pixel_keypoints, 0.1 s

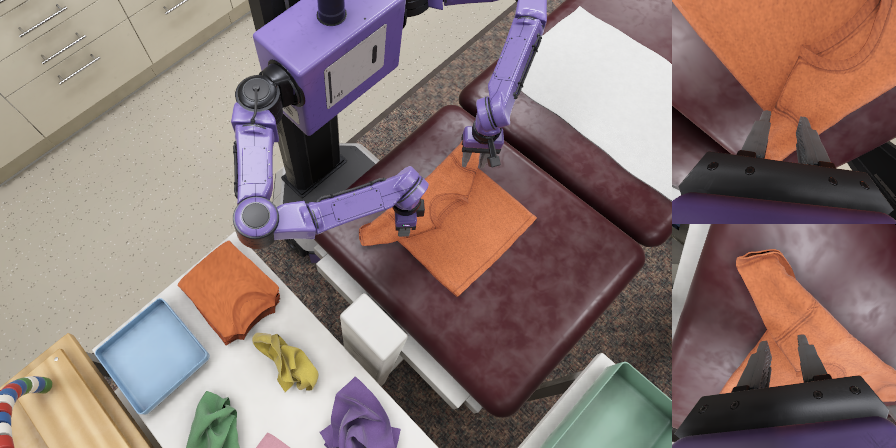R 174 1 1295, 8 39 92, -1 -92 39, 38. L 374 -170 1361, 3 44 90, -100 -6 6, 37. Base. Camera 2024, -4 -40 -92

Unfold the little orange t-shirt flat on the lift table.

R578469503577514502571484503 L645381495624414498645421494
